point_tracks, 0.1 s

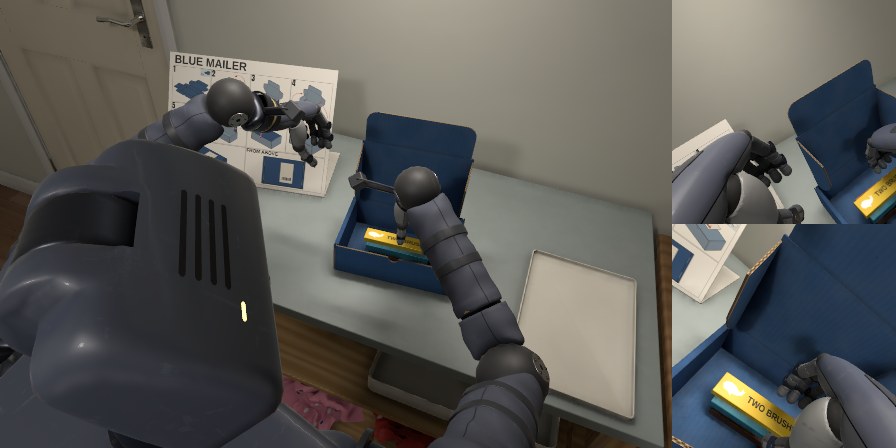R 137 9 999, -4 71 70, 28 -67 69, 42, tips 15 18 125, 21 75 126, 4 75 125, -13 76 122, -28 75 109. L -33 -137 929, 34 64 69, -48 75 -46, 33, tips 15 -23 125, 20 -71 126, 4 -71 125, -13 -71 121, -28 -74 110. Base. Camera 1601, 1 -72 -69
0: (411.5, 182.1, 0.914)
1: (399.8, 238.1, 0.978)
2: (405.6, 217.4, 1.020)
3: (0.015, 0.018, 0.125)
4: (0.021, 0.075, 0.126)
5: (0.004, 0.075, 0.125)
6: (-0.013, 0.076, 0.122)
7: (-0.028, 0.075, 0.109)
10: (292.2, 98.5, 0.846)
11: (310.6, 160.1, 0.917)
12: (324.7, 140.7, 0.941)
13: (0.015, -0.023, 0.125)
14: (0.020, -0.071, 0.126)
15: (0.004, -0.071, 0.125)
16: (-0.013, -0.071, 0.121)
17: (-0.028, -0.074, 0.110)
base: (0.000, 0.000, 0.000)

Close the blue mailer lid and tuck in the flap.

0: (431.6, 188.0, 0.873)
1: (412.5, 245.4, 0.936)
2: (418.2, 223.0, 0.980)
3: (0.015, 0.017, 0.125)
4: (0.021, 0.076, 0.126)
5: (0.004, 0.076, 0.125)
6: (-0.013, 0.078, 0.122)
7: (-0.028, 0.078, 0.109)
10: (300.2, 82.1, 0.818)
11: (320.8, 145.0, 0.893)
12: (332.0, 124.2, 0.918)
13: (0.015, -0.023, 0.124)
16: (-0.013, -0.072, 0.121)
